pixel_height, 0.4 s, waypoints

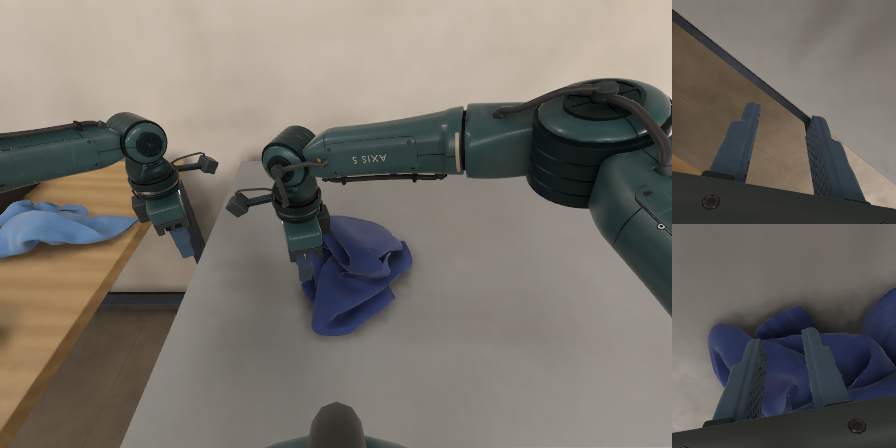R -55 413 364, 0 100 0, -26 0 97, 28. L -278 417 423, 1 100 1, 46 0 -89, 36. Base. Head 0 41. Camera 674, 0 66 75, 100 0 0

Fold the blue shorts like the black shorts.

R307286193500501500500 L184242257 B500500500
